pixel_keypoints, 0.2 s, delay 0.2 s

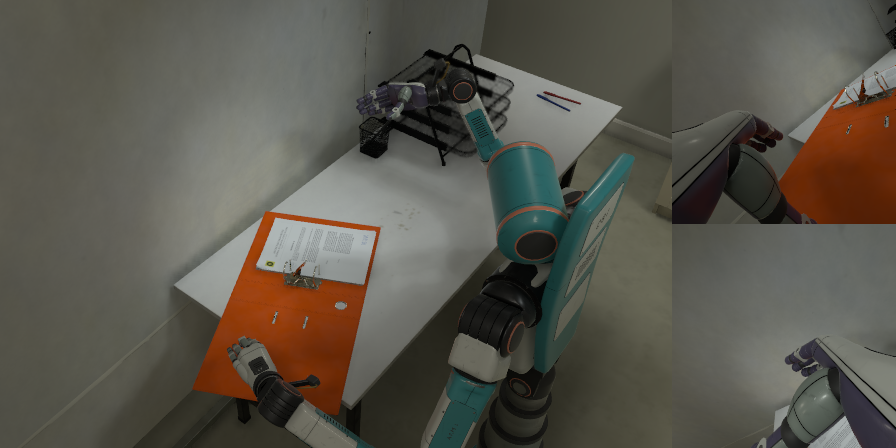R 97 -284 1786, -74 58 -35, -62 -39 68, 93, tips 15 -10 122, 21 103 119, 4 105 123, -13 105 119, -28 101 98. L -178 317 1634, -17 30 94, 47 86 -20, 93, tips 15 10 122, 21 -103 119, 4 -105 123, -13 -106 119, -28 -102 98. Camera 1434, 1 -74 -67

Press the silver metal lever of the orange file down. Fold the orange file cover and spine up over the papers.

R572291500553337500523318500 L428719496432765494411697495
